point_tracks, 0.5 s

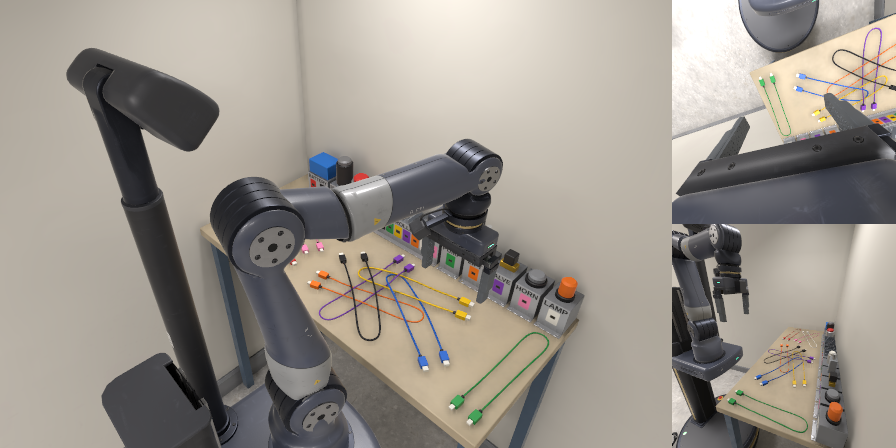R 208 94 858, 3 80 60, -66 -44 61, 110. Base. Camera 939, -3 -80 -60
0: (461.7, 221.9, 0.786)
1: (483.9, 295.7, 0.819)
2: (424.4, 258.3, 0.898)
base: (0.000, 0.000, 0.000)

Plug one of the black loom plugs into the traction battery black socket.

0: (461.0, 221.5, 0.787)
1: (483.2, 295.2, 0.820)
2: (423.9, 258.0, 0.899)
base: (0.008, 0.138, 0.001)
